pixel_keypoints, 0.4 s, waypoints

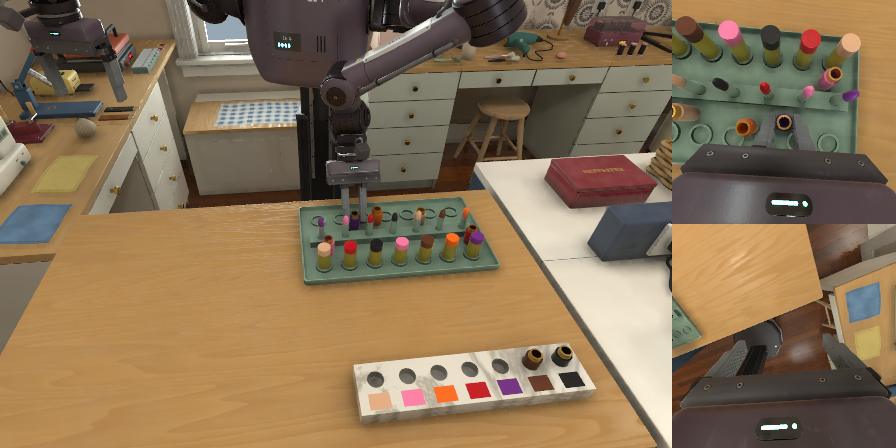R -449 -242 744, -1 75 66, -98 -13 13, 110. L 41 -19 896, 5 97 23, -99 7 -9, 23. Base. Camera 1500, 1 -75 -66

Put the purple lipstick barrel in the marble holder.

R227195500 L523359420520450423530449421 B500500500
